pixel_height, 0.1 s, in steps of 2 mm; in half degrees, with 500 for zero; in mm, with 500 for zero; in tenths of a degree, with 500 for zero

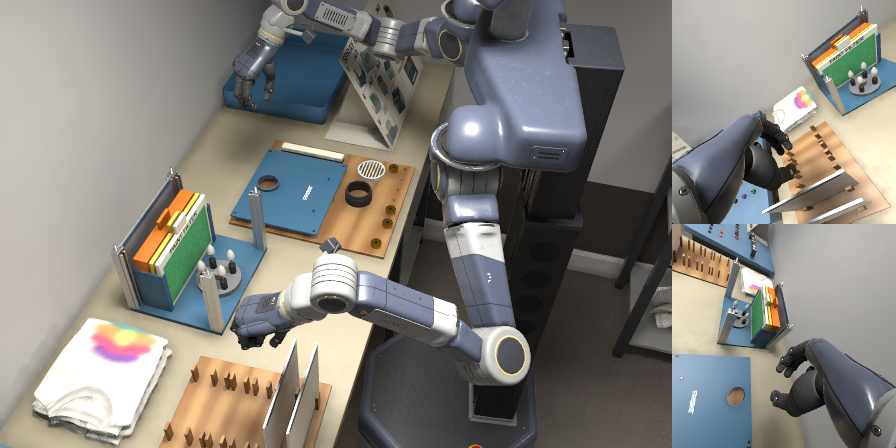R -177 972 1331, 0 100 0, -76 0 -65, 27, tips 15 25 125, 24 67 125, 6 68 125, -10 40 66, -22 39 60. L -122 996 694, -6 100 2, 97 6 -24, 20, tips 15 -30 124, 24 -64 125, 6 -65 125, -10 -40 66, -21 -39 59. Base. Camera 2055, 0 72 69, 100 0 0

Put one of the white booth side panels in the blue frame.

R257099542500500500501t500500500m500500500r500500500l500500500 L273353528499501499499t500500500i500500500m500500499r500500500l500500500 B500500500
